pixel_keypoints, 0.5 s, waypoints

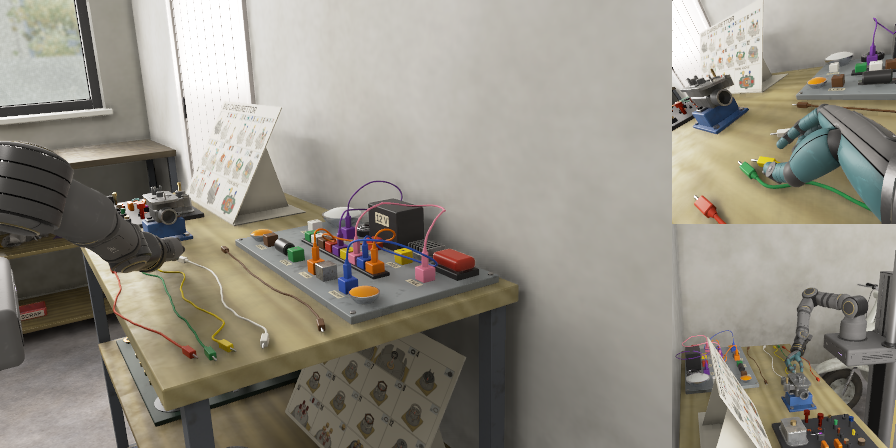R -341 66 1174, -50 33 80, 79 -21 58, 12, tips 13 22 104, 13 57 106, 5 36 62. Base. Camera 378, -6 -96 -26

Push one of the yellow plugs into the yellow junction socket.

R338533516314563517328558514t500501500i500498500m500500500 B500500500
